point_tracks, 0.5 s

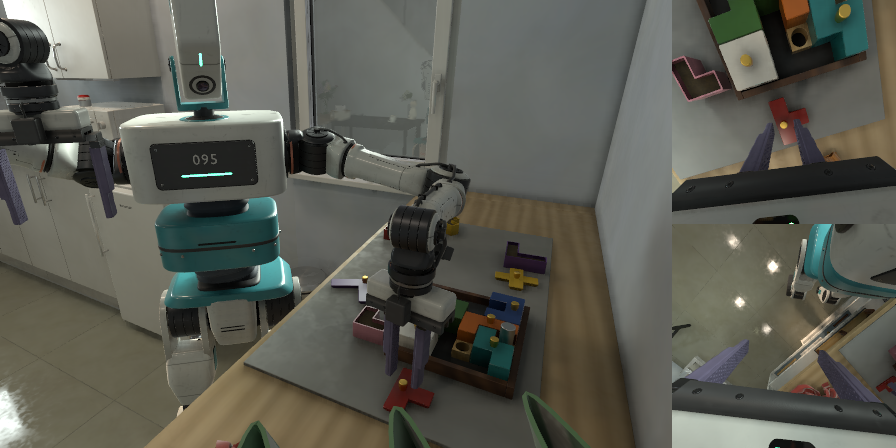R -452 -19 671, 1 92 38, 98 -8 16, 128. L 113 246 666, 1 93 38, 79 23 -57, 37. Base. Camera 537, -1 -92 -38
0: (43.6, 139.5, 0.625)
1: (15.3, 215.0, 0.659)
2: (112.1, 208.2, 0.682)
10: (407.5, 310.2, 0.621)
11: (418.6, 379.1, 0.650)
12: (388.3, 364.0, 0.682)
base: (0.000, 0.000, 0.000)

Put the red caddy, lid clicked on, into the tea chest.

10: (406.8, 322.0, 0.629)
11: (417.9, 389.5, 0.658)
12: (387.9, 374.1, 0.691)
